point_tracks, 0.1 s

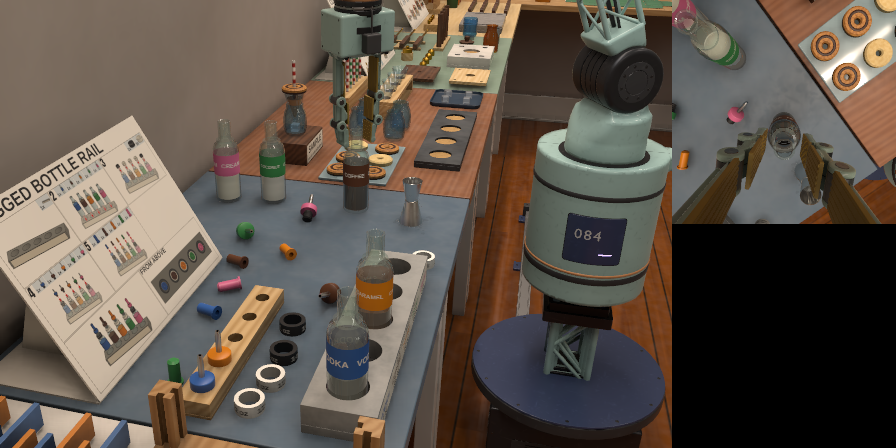R 41 -187 1492, 0 89 45, 87 -22 44, 48. Base. Camera 665, 0 -90 -44
0: (356.0, 71.6, 1.438)
1: (340.5, 133.1, 1.477)
2: (369.6, 127.4, 1.507)
base: (0.000, 0.000, 0.000)

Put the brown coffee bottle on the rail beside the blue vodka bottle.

0: (356.2, 75.6, 1.442)
1: (340.5, 136.8, 1.480)
2: (369.5, 131.2, 1.511)
